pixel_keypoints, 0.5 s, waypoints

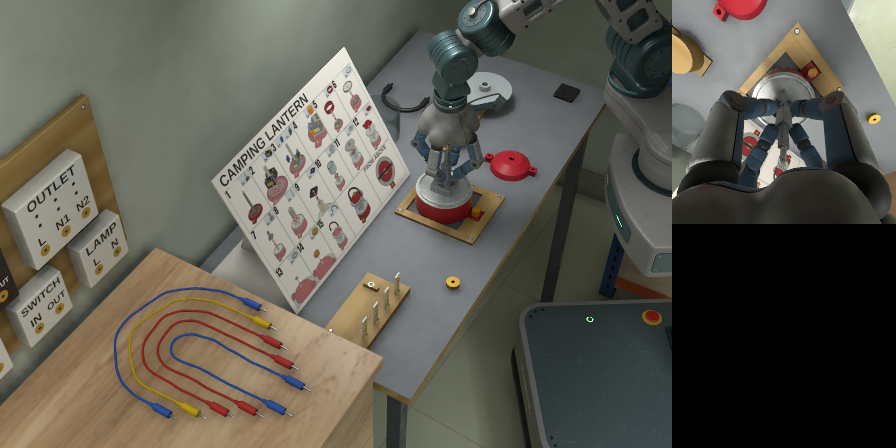R 209 -107 1835, 4 68 74, -50 65 -57, 29, tips 0 -26 156, 24 0 155, 0 23 154, -23 0 154. Base. Camera 1370, -3 -68 -73

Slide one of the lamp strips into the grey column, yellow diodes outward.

R611344500616399502601431498t500500501i503500501m500516504r484500504 B500500500
